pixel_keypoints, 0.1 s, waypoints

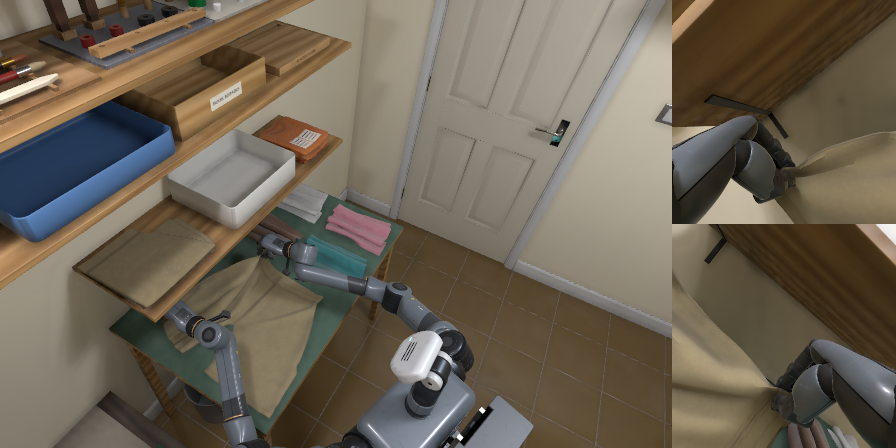R -290 108 1623, -55 35 76, -67 -72 -16, 0, tips 17 30 123, 23 46 123, 6 48 125, -13 48 121. L -537 274 1357, -69 18 70, 54 78 33, 0, tips 15 -31 123, 23 -46 123, 6 -46 124, -13 -48 121. Base. Camera 1365, 7 -70 -71

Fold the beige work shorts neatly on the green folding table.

R435522505424539505420534505t504532487i499483491m500490494r500500500 L346618506332623506328616506t505468486i499517492m500508495r500500500 B483500500
